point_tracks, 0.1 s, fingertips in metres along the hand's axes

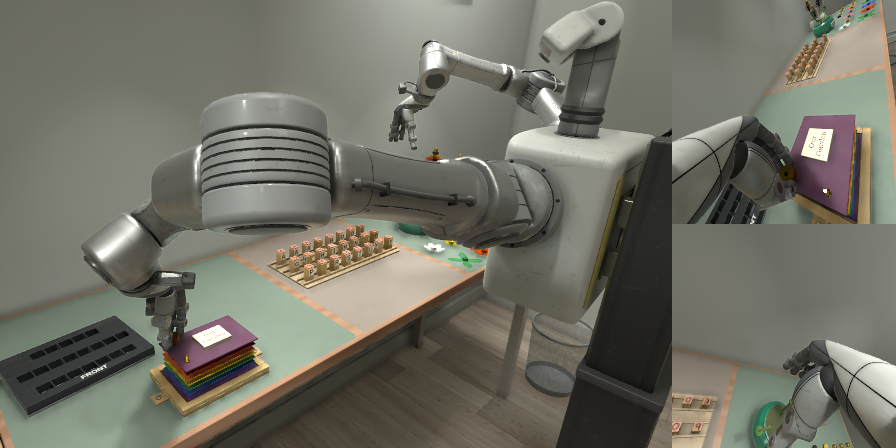R 198 -247 1356, -5 93 37, -31 -36 88, 104, tips 9 -10 133, 25 112 135, 7 113 135, -11 113 131. L -283 189 780, -5 93 36, 3 36 -93, 18, tips 16 -32 134, 26 -66 135, 7 -66 135, -11 -47 60. Base. Camera 569, 5 -93 -36
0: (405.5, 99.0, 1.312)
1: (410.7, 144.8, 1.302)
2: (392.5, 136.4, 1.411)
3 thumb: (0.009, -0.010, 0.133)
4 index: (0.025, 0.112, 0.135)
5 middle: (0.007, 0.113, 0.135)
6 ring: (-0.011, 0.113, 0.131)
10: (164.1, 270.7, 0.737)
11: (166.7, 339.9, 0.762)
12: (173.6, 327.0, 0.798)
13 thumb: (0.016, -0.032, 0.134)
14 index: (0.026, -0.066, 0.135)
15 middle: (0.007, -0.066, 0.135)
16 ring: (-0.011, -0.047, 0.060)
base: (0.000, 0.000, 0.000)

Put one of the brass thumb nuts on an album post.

0: (405.6, 99.0, 1.312)
1: (410.8, 144.7, 1.302)
2: (392.5, 136.4, 1.411)
10: (163.8, 272.5, 0.738)
11: (167.9, 339.0, 0.770)
12: (172.1, 331.1, 0.792)
13 thumb: (0.015, -0.042, 0.131)
14 index: (0.025, -0.061, 0.133)
15 middle: (0.007, -0.062, 0.133)
16 ring: (-0.011, -0.046, 0.060)
